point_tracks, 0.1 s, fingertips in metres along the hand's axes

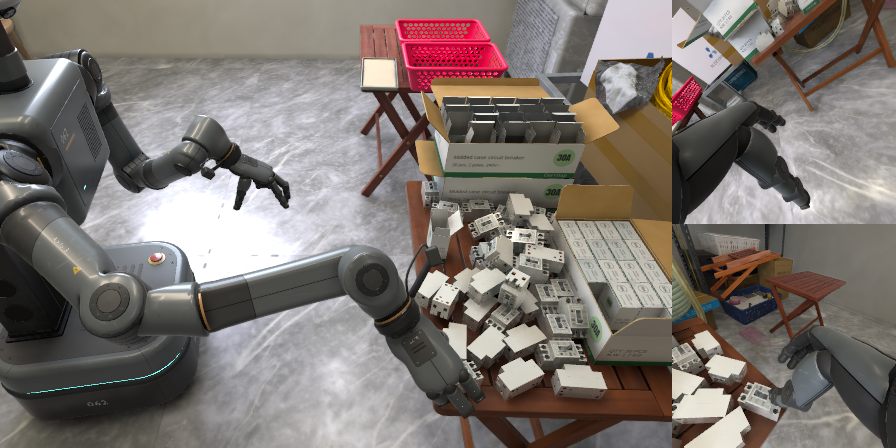R 181 228 697, 46 54 70, 34 62 -70, 40, tips 17 20 123, 26 76 125, 6 77 124, -13 40 66. L -185 -52 1177, 0 75 66, -99 10 -11, 96, tips 17 13 122, 29 -106 123, 6 -107 125, -13 -40 67. Camera 1216, 0 -75 -66
0: (432.2, 349.3, 0.612)
1: (447.5, 361.1, 0.718)
2: (469.1, 396.1, 0.676)
3 thumb: (0.017, 0.020, 0.123)
4 index: (0.026, 0.076, 0.125)
5 middle: (0.006, 0.077, 0.124)
6 ring: (-0.013, 0.040, 0.066)
10: (254.8, 162.0, 1.098)
11: (236.8, 204.6, 1.171)
12: (283.8, 200.0, 1.184)
13 thumb: (0.017, 0.013, 0.122)
14 index: (0.029, -0.106, 0.123)
15 middle: (0.006, -0.107, 0.125)
16 ring: (-0.013, -0.040, 0.067)

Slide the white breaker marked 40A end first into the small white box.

0: (415.7, 349.3, 0.628)
1: (440.6, 353.6, 0.733)
2: (462.7, 389.8, 0.689)
3 thumb: (0.017, 0.016, 0.123)
4 index: (0.026, 0.077, 0.125)
5 middle: (0.006, 0.076, 0.124)
6 ring: (-0.013, 0.040, 0.067)
10: (254.8, 162.0, 1.098)
11: (236.9, 204.7, 1.171)
12: (283.8, 199.9, 1.184)
